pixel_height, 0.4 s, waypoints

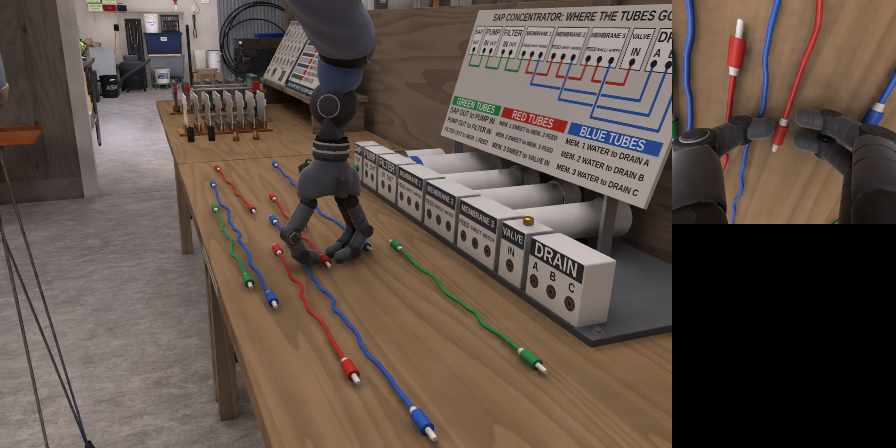R -21 387 943, -7 100 -5, 85 8 52, 22, tips 0 -23 159, 15 22 160, -15 22 160. Base. Camera 391, 0 32 95, 100 0 0

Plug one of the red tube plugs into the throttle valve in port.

R323260003500500500498t500502500i500498501m500497501 B500500500
